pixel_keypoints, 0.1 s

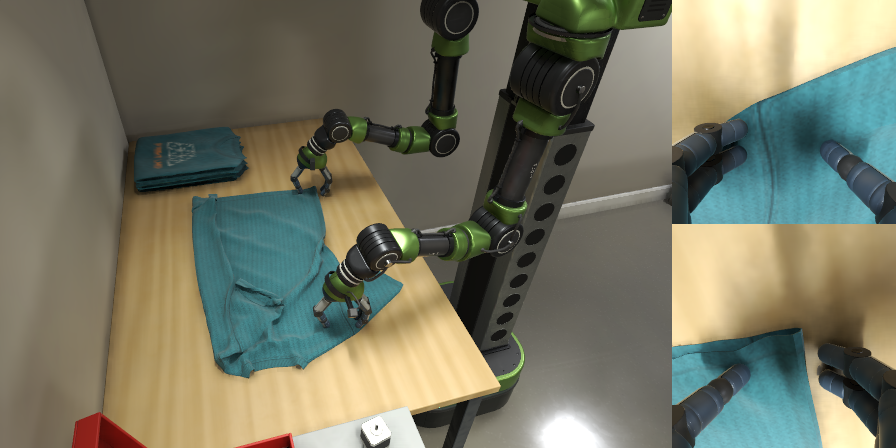R -77 -109 1499, -4 77 63, 100 -1 8, 53, tips 0 -35 145, 12 35 147, -12 35 146. L 15 225 1103, -1 77 64, -99 9 -13, 57, tips 0 37 145, 12 -37 147, -12 -37 146. Base. Camera 1716, 1 -77 -64

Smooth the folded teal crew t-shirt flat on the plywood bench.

R475401502t500500500i500500500m500500500 L506592502491646502520642502t500501500i500501500m500500501
